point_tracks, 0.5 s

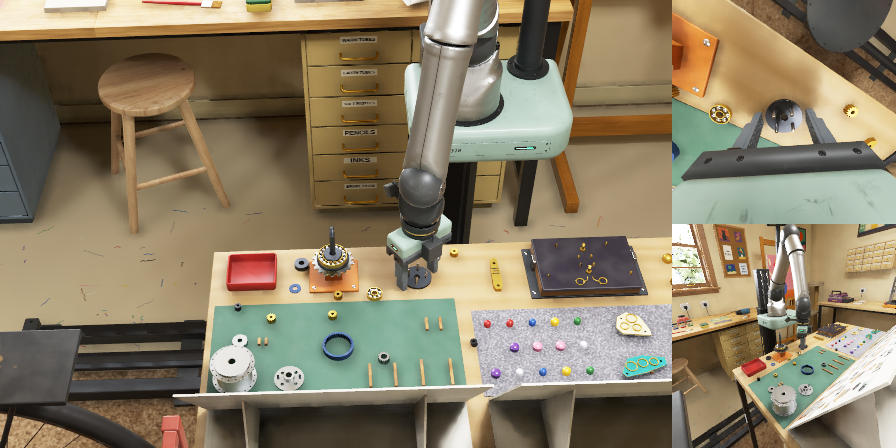R 148 91 1668, 3 70 71, 81 -43 40, 61. Base. Camera 1266, -3 -70 -71
0: (418.8, 227.0, 1.583)
1: (399.0, 283.4, 1.652)
2: (433.4, 263.2, 1.684)
base: (0.000, 0.000, 0.000)

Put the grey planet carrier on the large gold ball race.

0: (417.9, 219.3, 1.569)
1: (401.2, 274.7, 1.641)
2: (429.7, 258.1, 1.668)
